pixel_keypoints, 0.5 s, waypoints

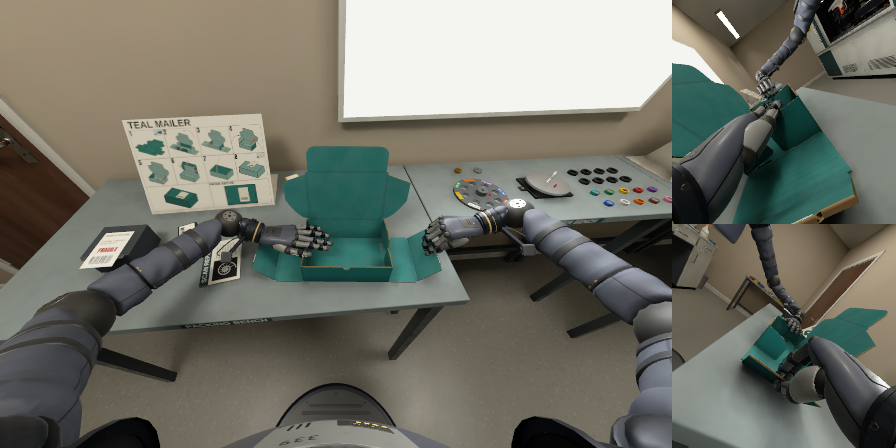R 263 75 624, -50 61 62, -86 -28 -42, 0, tips 15 38 125, 21 53 126, 4 52 125, -13 50 122, -28 50 109. L -97 102 655, 49 65 58, -87 32 38, 27, tips 51 -105 75, 27 -144 97, 4 -150 106, -18 -144 98, -40 -125 82. Base. Head 0 48. Camera 1411, 0 -67 -74

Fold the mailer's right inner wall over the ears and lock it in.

R621488460592533474586531478t504535482i498479490m500492495r501495497l500498499 L440514506458555507474548503t500500500i500500500m500496495r500500500l500503505 B500500500
